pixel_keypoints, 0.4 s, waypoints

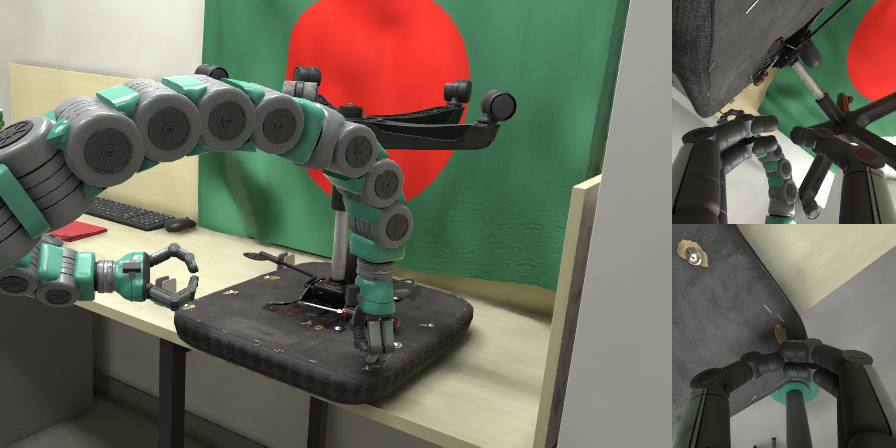R 52 225 1206, -7 97 25, 38 26 -89, 0, tips 0 -8 127, 12 4 128, -12 6 128. L -253 95 1336, 97 1 23, -11 -86 50, 11, tips 0 15 130, 12 -13 131, -12 -14 131. Camera 591, 7 -97 -25

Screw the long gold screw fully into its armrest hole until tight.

R538603500534701500529708500t500499501i500504502m500502501 L295576500362566499363585501t500500500i500500500m500500500
